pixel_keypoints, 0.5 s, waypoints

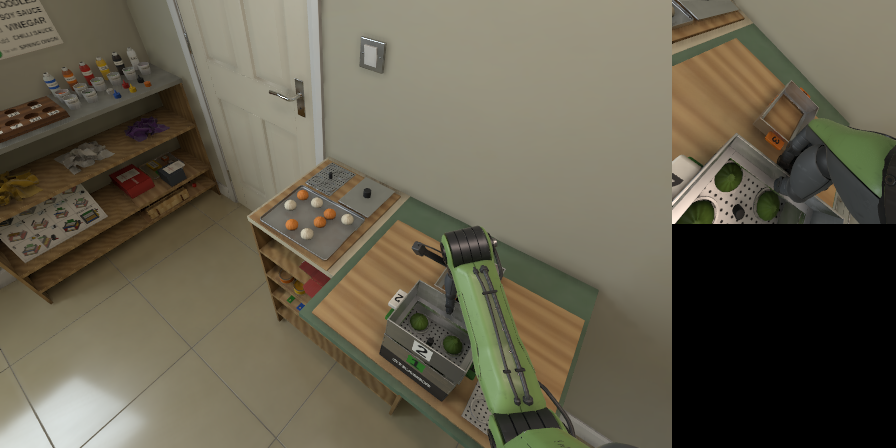R 254 182 720, -10 90 43, 62 -28 73, 0, tips 15 39 124, 23 54 125, 7 53 125, -10 43 56. Base. Camera 822, 0 -67 -74

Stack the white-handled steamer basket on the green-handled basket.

R627549507611621506614615506t501512496i499493497m499495498r500500500 B500500500
